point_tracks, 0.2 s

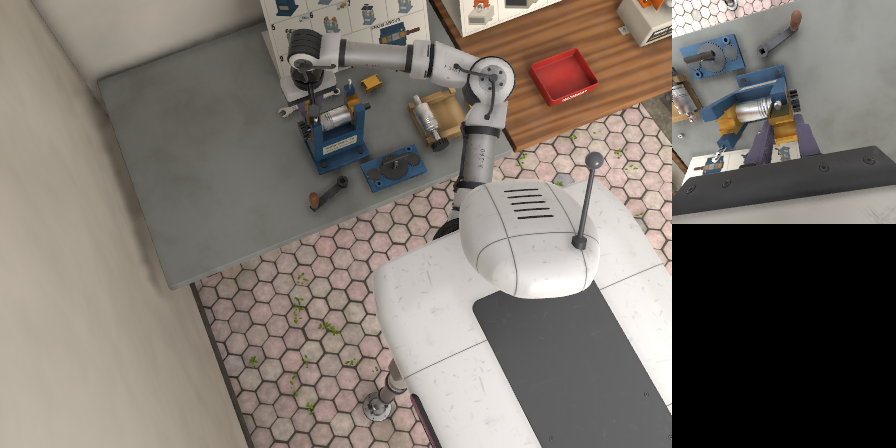R -58 -265 1545, 1 34 94, -92 37 -13, 29. Base. Camera 1587, -1 -34 -94
0: (306.9, 77.5, 1.432)
1: (319.4, 102.5, 1.548)
2: (299.5, 109.9, 1.542)
base: (0.000, 0.000, 0.000)

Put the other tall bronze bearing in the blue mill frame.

0: (307.7, 82.9, 1.453)
1: (314.0, 109.4, 1.567)
2: (305.8, 112.5, 1.564)
